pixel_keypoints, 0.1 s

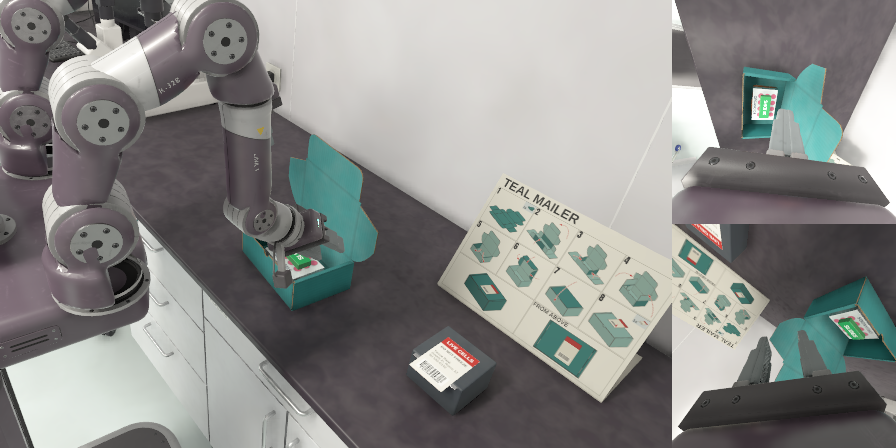R -17 44 1002, 50 29 81, -86 31 42, 39. L -152 -185 1190, 16 73 67, 81 -48 34, 0. Base. Camera 838, 10 -82 -57

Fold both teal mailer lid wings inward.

R464511502507521515480542506 L431291477451363477443369477 B500500500
